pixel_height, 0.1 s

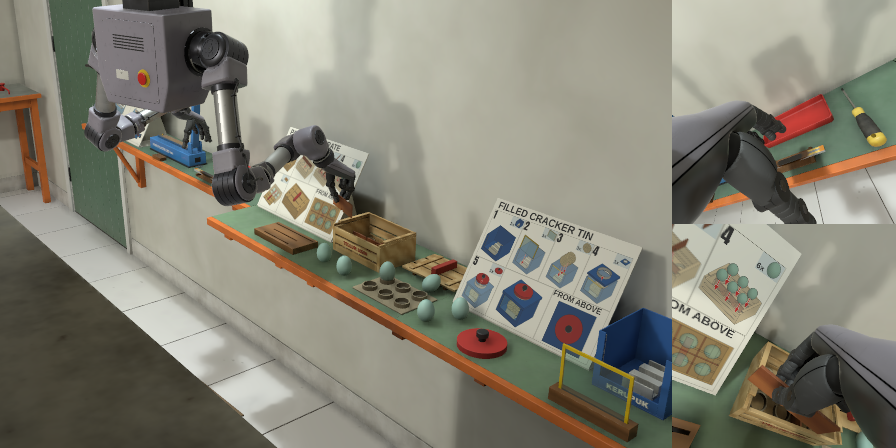R 13 786 2199, -1 100 0, 88 1 48, 0, tips 15 40 124, 21 55 125, 5 53 125, -12 43 56, -28 40 51. L -508 775 2770, 0 100 0, -60 0 -80, 96, tips 15 12 123, 26 -105 124, 5 -106 125, -16 -106 122, -40 -102 103. Base. Camera 956, 0 37 93, 100 0 0

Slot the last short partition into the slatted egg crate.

R338197169500500500500t502515494i499491497m500491495r500500500l500500500 L195141181 B494453473
